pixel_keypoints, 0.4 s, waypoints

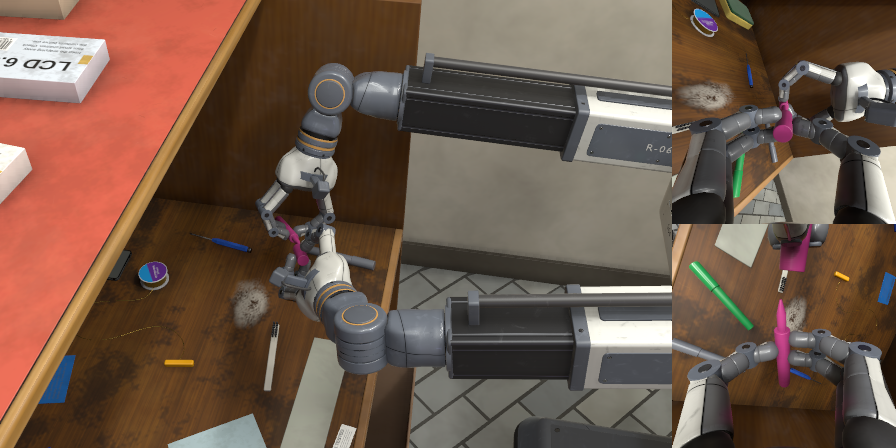R -75 19 1179, -28 87 40, -90 -9 -43, 8, tips 0 -14 129, 12 12 130, -12 11 131. L -53 42 1104, -34 -38 86, 43 -87 -21, 8, tips 0 15 130, 12 -10 130, -12 -10 131. Camera 949, 0 -73 -69

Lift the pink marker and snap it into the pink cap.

R478404499461509493448505498t500514491i500488493m500487492 L491596502466532502460550500t500497499i500504498m500504498
